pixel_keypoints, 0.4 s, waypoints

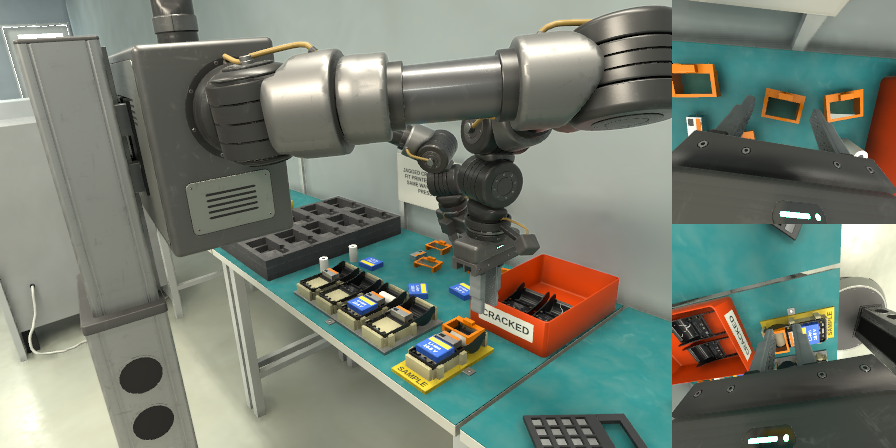R 248 129 788, 8 94 34, -80 26 -54, 25. L 337 67 1212, 36 82 45, 44 27 -86, 78. Base. Camera 553, -8 -94 -34

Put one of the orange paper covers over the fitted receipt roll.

R649514500 L618493507642561507617541506 B500500500
